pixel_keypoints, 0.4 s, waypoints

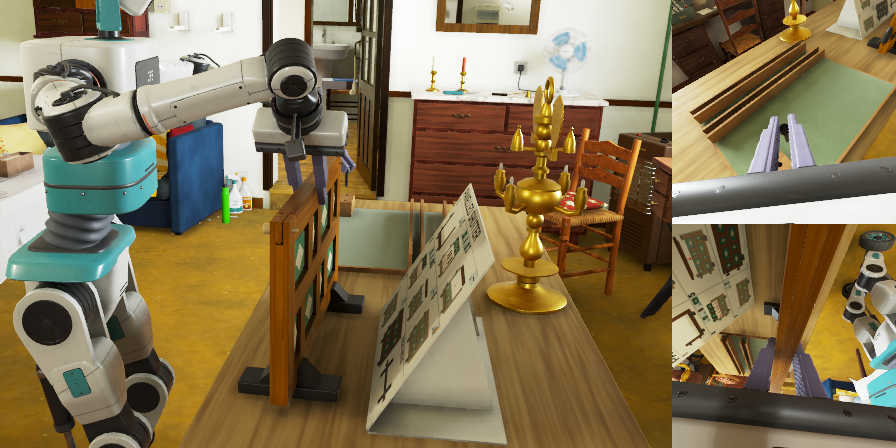R -40 -48 1121, 7 59 80, -99 -7 13, 25. L 29 -152 1857, 55 74 -38, -72 18 -67, 14. Base. Camera 546, 3 -96 -29

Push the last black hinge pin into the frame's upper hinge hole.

R467377500480454502468453499 L490347425504399417511398411
